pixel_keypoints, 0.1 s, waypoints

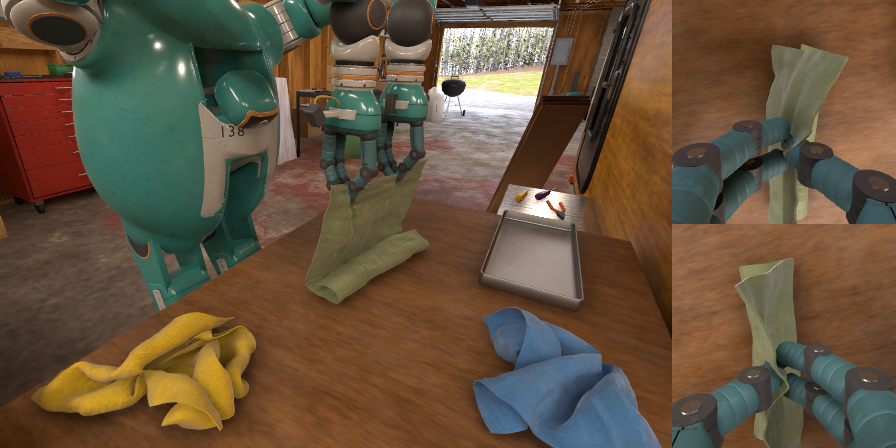R 18 -52 554, -4 91 41, -74 -30 60, 0, tips 0 -5 146, 12 3 147, -12 3 147. L 108 -95 645, -2 92 40, 74 29 -61, 0, tips 0 6 146, 12 -4 147, -12 -3 147. Base. Camera 1138, 3 -91 -41

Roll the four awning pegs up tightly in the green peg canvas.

R514327501t500529481i500475485m500478487 L564315502563422502553418502t500470481i500525486m500523487 B500500500
